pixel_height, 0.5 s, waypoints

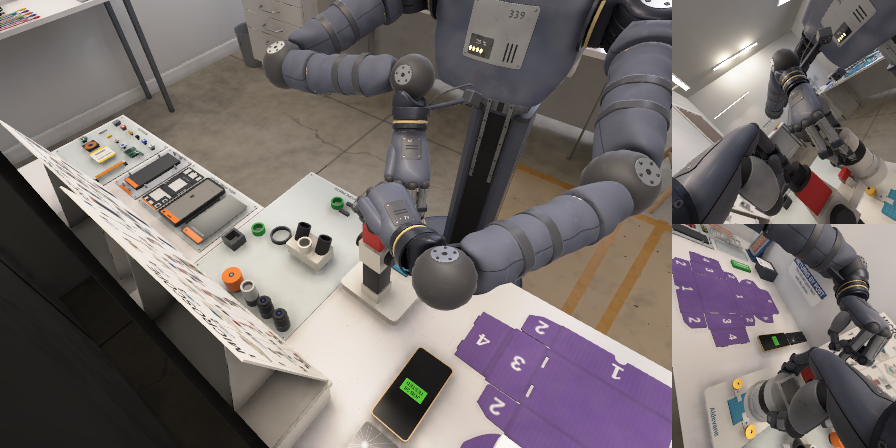R 113 546 518, -3 100 0, -6 0 -100, 48, tips 14 14 124, 24 76 126, 6 77 126, -10 43 56, -22 42 51. L 45 492 445, -26 81 53, 22 58 -79, 0, tips 21 -44 80, 18 -46 124, 6 -44 74, -10 -40 66, -22 -39 60. Base. Camera 754, -4 75 66, 100 5 0

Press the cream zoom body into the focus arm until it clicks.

R411202210500500500486t502516497i500492498m500491498r500499500l501499501 L379213264499500499500t501499501i503514493m500500500r500500500l500500501 B500500500
